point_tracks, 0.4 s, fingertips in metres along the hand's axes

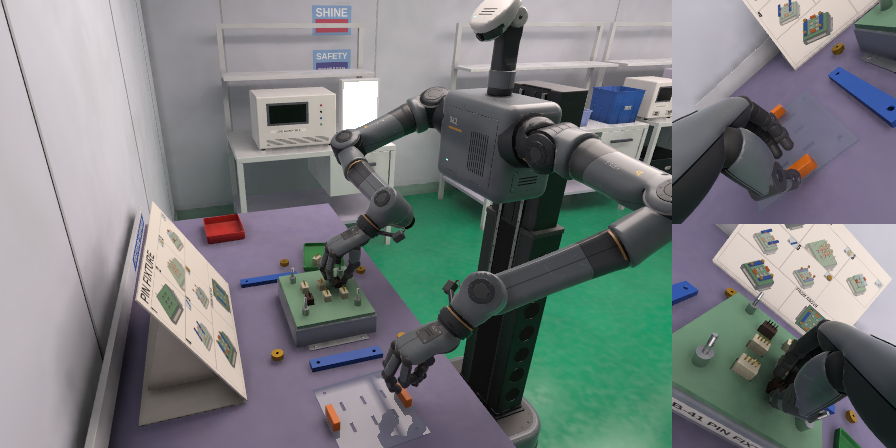R 6 135 1107, -15 91 40, -95 -1 -32, 13, tips 17 31 123, 25 61 125, 6 61 124, -13 40 67. L 129 291 835, -13 91 39, 95 -1 33, 24, tips 17 -27 124, 25 -67 124, 6 -67 124, -13 -41 66. Camera 1521, 0 -90 -43
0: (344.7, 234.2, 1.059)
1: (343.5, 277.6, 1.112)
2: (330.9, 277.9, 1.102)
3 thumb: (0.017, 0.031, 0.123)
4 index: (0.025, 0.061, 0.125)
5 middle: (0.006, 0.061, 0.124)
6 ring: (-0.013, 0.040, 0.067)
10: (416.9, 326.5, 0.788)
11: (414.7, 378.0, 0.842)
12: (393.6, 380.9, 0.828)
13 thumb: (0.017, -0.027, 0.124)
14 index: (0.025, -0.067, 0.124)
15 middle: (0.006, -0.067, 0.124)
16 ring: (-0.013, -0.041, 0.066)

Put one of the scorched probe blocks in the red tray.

0: (344.9, 229.0, 1.054)
1: (341.2, 272.9, 1.105)
2: (333.5, 273.1, 1.098)
3 thumb: (0.018, 0.049, 0.119)
4 index: (0.025, 0.055, 0.123)
5 middle: (0.006, 0.053, 0.122)
6 ring: (-0.013, 0.040, 0.061)
10: (417.0, 326.4, 0.788)
11: (414.8, 377.9, 0.842)
12: (393.7, 380.8, 0.828)
15 middle: (0.006, -0.067, 0.125)
